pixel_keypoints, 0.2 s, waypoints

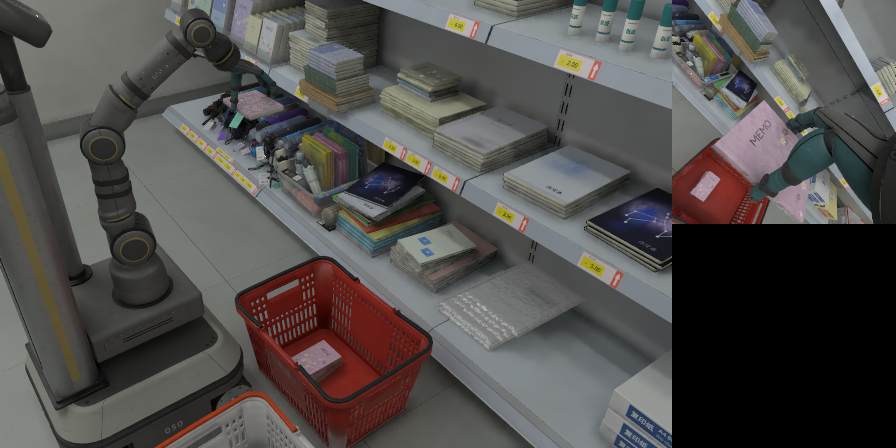R -191 -279 1404, 6 85 52, 80 -35 48, 81, tips 13 -9 104, 18 88 104, 3 88 105. Base. Camera 1378, 0 -83 -56

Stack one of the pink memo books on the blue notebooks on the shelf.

R409239500399324502433310498t501526503i499484504m500489501 B504553496
